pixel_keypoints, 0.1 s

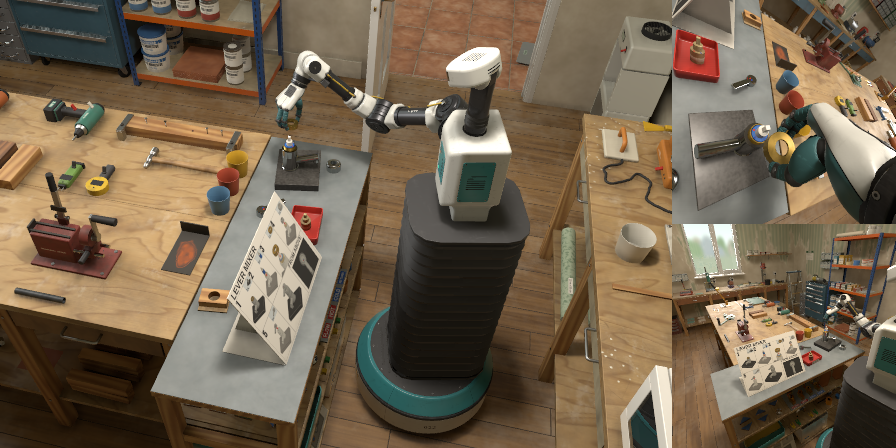R -160 -361 2310, -2 70 71, -70 50 -51, 42, tips 15 19 124, 24 75 126, 6 75 125, -10 43 56, -22 42 51. Base. Camera 1607, 2 -70 -72

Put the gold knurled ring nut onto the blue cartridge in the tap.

R452315490457353490449362492t502525494i498486497m500487496r500500500l501500500 B500500500
